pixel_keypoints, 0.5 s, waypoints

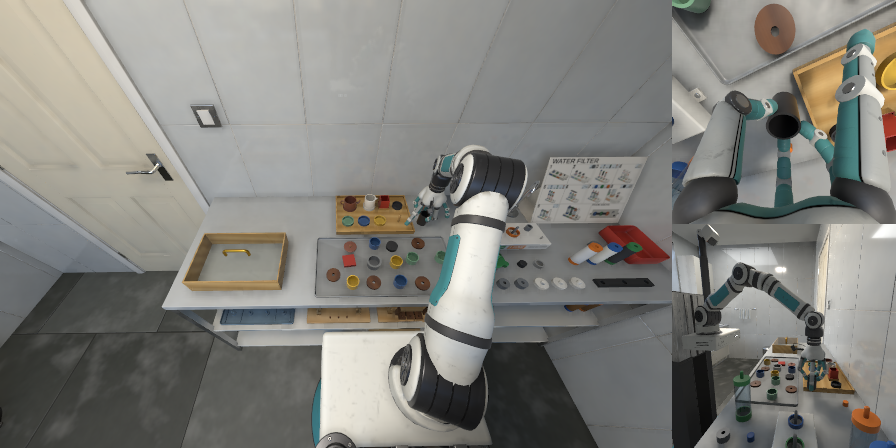R 387 -42 976, 0 64 77, -22 -75 62, 36, tips 0 -26 146, 98 -32 141, 15 21 146, -16 21 146, -90 -29 145. Base. Camera 821, 0 -64 -77

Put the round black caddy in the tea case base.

R575430565570465565567456554t500515493i502499498m492489494r507488494l501500500
